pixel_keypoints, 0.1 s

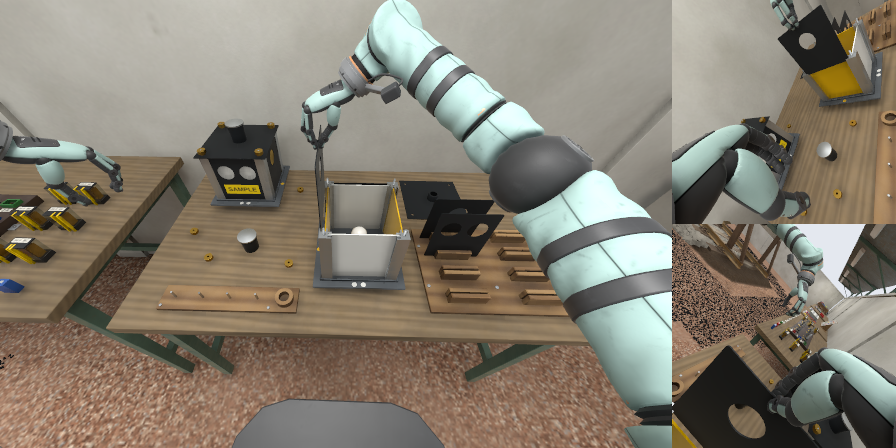R -35 -159 473, -14 69 71, -99 -5 -15, 0, tips 13 35 104, 18 43 105, 3 42 105. L -411 -55 419, 0 68 74, -60 59 -54, 34, tips 13 -16 104, 18 -63 106, 3 -62 105. Base. Head 2 42. Camera 1394, 0 -67 -74

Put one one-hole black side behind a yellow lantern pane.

R489306558487400548477398548t503538473i497471480m502484489 L202351500245465497284439503t500500500i500500500m500500500 B500500500 E501500
